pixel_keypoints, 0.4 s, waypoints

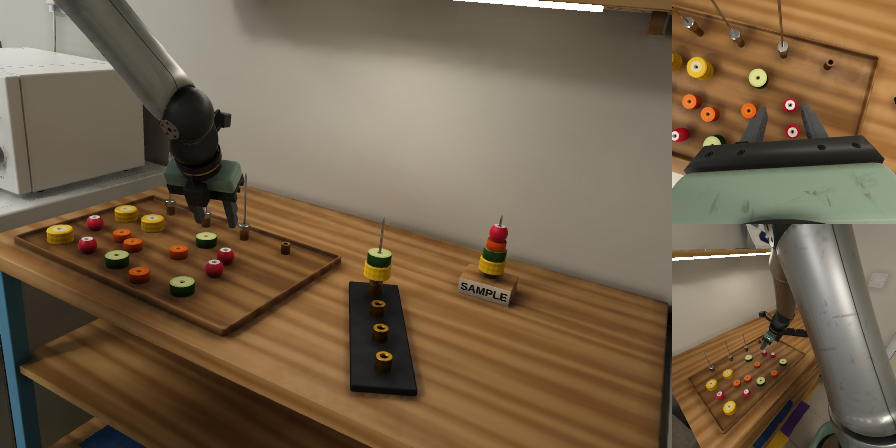R -204 -11 971, 2 63 77, 98 14 -15, 49. Base. Camera 454, 8 -93 -36

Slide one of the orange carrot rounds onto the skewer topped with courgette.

R329419531326486527363495530 B500500500
